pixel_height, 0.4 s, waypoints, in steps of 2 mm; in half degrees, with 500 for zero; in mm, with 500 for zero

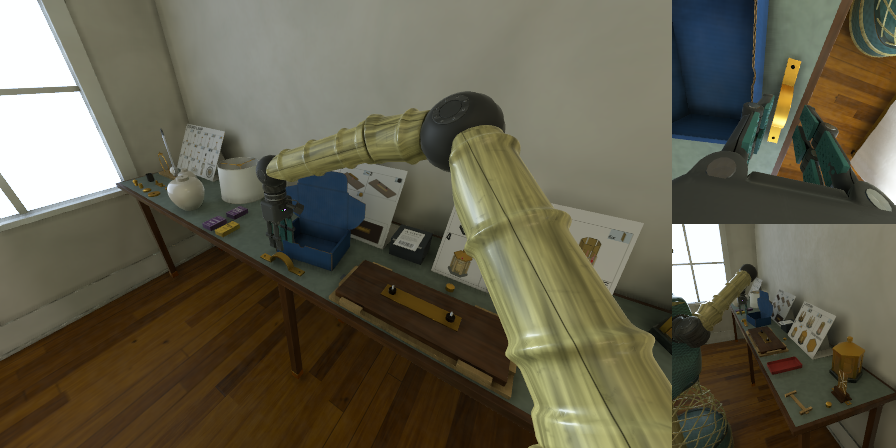R -174 476 678, 1 100 0, -56 0 -83, 37. Camera 1350, 0 52 85, 100 0 0

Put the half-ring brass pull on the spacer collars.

R278245421501497501500
